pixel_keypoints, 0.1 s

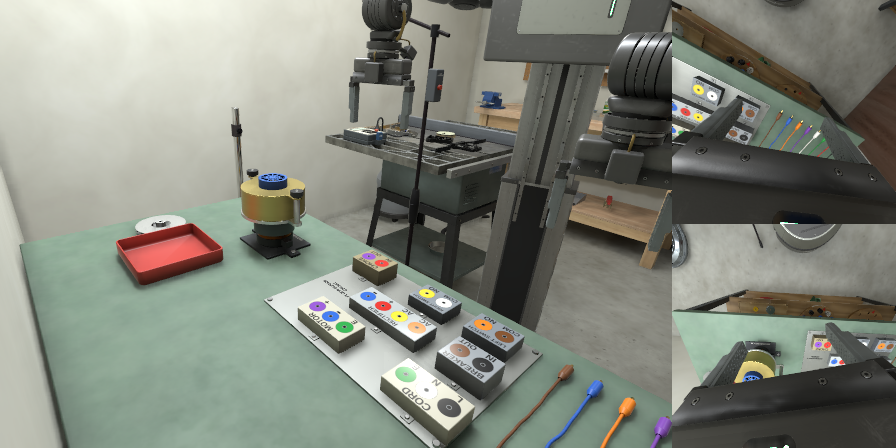R 90 -222 843, -3 92 40, 83 25 -50, 110. L 364 7 542, -4 92 40, 83 25 -50, 110. Base. Camera 1253, 3 -92 -40

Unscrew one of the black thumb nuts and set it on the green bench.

R546254497515339498569350498 L790379497819528498709492498 B550499485
